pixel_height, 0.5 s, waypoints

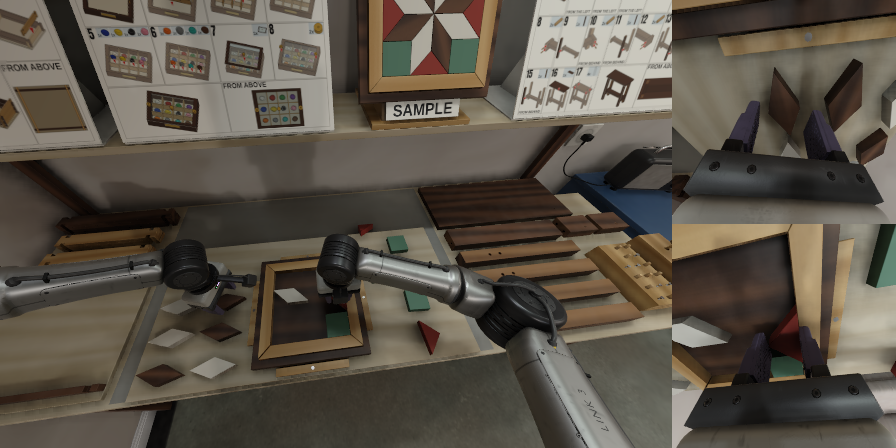R 5 552 222, 0 100 0, 99 0 13, 37. L -292 562 214, 0 100 0, -17 0 -99, 56. Base. Head 5 51. Camera 618, 0 78 63, 100 0 0

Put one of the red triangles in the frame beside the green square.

R337294057500500500491 L223298043 B500500500
